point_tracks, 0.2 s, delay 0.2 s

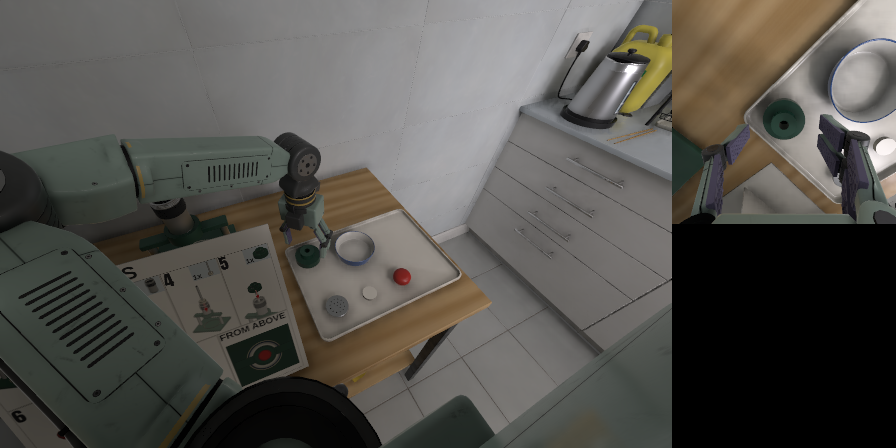R -73 48 653, 0 69 73, 95 23 -21, 85. Base. Head -26 47. Camera 575, 0 -69 -73
0: (301.0, 206.9, 0.566)
1: (286.0, 237.2, 0.664)
2: (325.3, 247.6, 0.642)
base: (0.000, 0.000, 0.000)
head: (-0.462, 0.816)

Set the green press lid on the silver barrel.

0: (301.9, 216.5, 0.587)
1: (288.2, 244.7, 0.686)
2: (324.7, 254.6, 0.664)
head: (-0.459, 0.815)
